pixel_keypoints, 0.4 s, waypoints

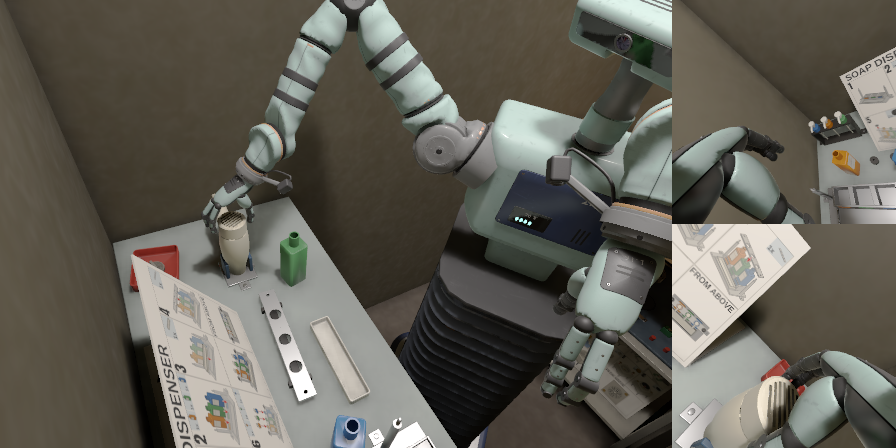R -223 -2 848, -10 71 69, -90 24 -37, 66, tips 13 0 105, 18 78 105, 3 79 105. L 215 117 383, -9 72 69, 43 -60 68, 81, tips 13 10 103, 18 -89 104, 3 -89 105. Base. Camera 767, 9 -72 -69

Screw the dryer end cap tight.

R390430503405476521386519482t500499500i500500500m500500500 L795558502723621501717745501 B500500500
